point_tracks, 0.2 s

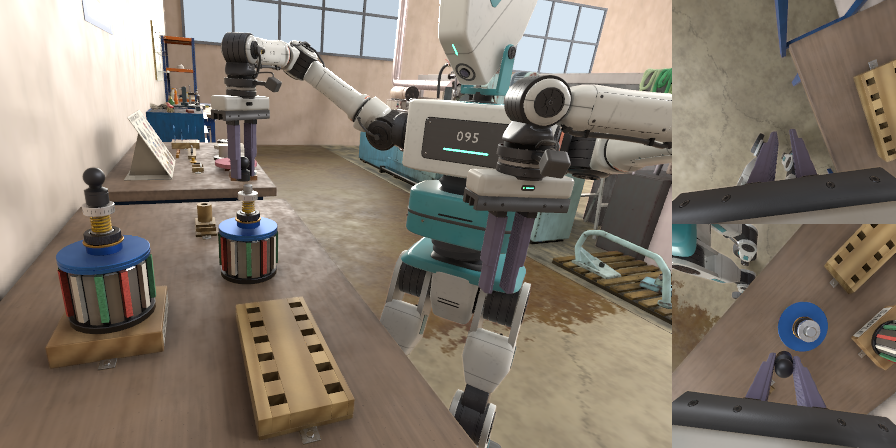R -214 -120 892, -6 94 35, -57 25 -78, 31. L 240 88 578, -6 94 33, -100 -3 -9, 22. Base. Camera 419, 6 -94 -33
0: (240.7, 116.9, 0.851)
1: (250.0, 169.1, 0.912)
2: (233.5, 172.4, 0.873)
10: (512.7, 204.8, 0.538)
11: (482.5, 281.7, 0.576)
12: (509.3, 282.0, 0.580)
base: (0.000, 0.000, 0.000)

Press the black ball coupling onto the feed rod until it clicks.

0: (243.6, 110.9, 0.809)
1: (252.2, 166.4, 0.868)
2: (236.3, 169.2, 0.831)
10: (512.9, 204.9, 0.538)
11: (482.6, 281.7, 0.576)
12: (509.4, 282.0, 0.580)
